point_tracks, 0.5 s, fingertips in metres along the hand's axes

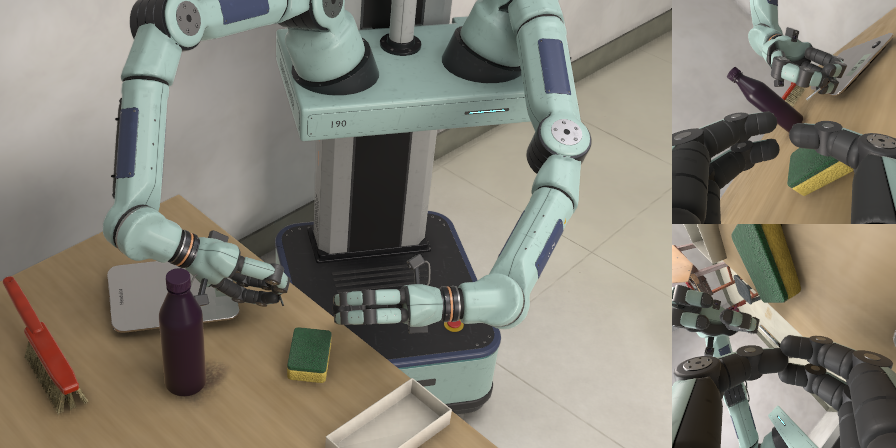R -94 114 1914, 81 38 44, -54 22 81, 0, tips 0 -7 158, 15 6 159, -15 5 159. L -2 141 1850, -99 4 -9, -9 10 99, 10, tips 0 17 158, 15 -16 160, -15 -16 160. Camera 1390, 4 -77 -64
0: (219.6, 263.9, 1.861)
1: (282.8, 288.7, 1.906)
2: (276.9, 290.6, 1.922)
3 thumb: (0.000, -0.007, 0.158)
4 index: (0.015, 0.006, 0.159)
5 middle: (-0.015, 0.005, 0.159)
10: (405.6, 305.1, 1.861)
11: (333.0, 308.9, 1.865)
12: (334.6, 308.4, 1.835)
13 thumb: (0.000, 0.017, 0.158)
14 index: (0.015, -0.016, 0.160)
15 middle: (-0.015, -0.016, 0.160)

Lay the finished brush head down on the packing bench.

0: (242.6, 257.4, 1.861)
1: (281.9, 300.7, 1.930)
2: (272.3, 301.6, 1.940)
3 thumb: (0.000, -0.005, 0.157)
4 index: (0.015, 0.005, 0.158)
5 middle: (-0.015, 0.004, 0.158)
10: (405.7, 304.5, 1.862)
11: (333.0, 308.2, 1.866)
12: (334.7, 307.7, 1.835)
13 thumb: (0.000, 0.016, 0.159)
